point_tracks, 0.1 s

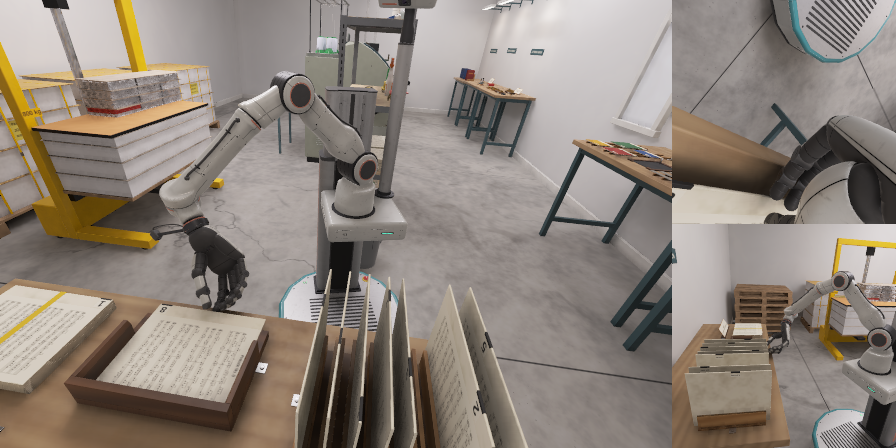R -304 196 754, 20 77 -60, 52 44 74, 14, tips 21 49 176, 29 85 178, 5 84 178, -18 84 172, -39 88 155. Camera 616, 5 -86 -51
0: (213.8, 261.1, 0.826)
1: (206.4, 300.6, 0.741)
2: (217.6, 303.9, 0.766)
3: (0.021, 0.049, 0.176)
4: (0.029, 0.085, 0.178)
5: (0.005, 0.084, 0.178)
6: (-0.018, 0.084, 0.172)
7: (-0.039, 0.088, 0.155)

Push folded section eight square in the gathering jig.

0: (216.8, 254.3, 0.823)
1: (208.5, 293.8, 0.740)
2: (219.9, 297.1, 0.764)
3: (0.021, 0.050, 0.177)
4: (0.030, 0.082, 0.178)
6: (-0.018, 0.085, 0.172)
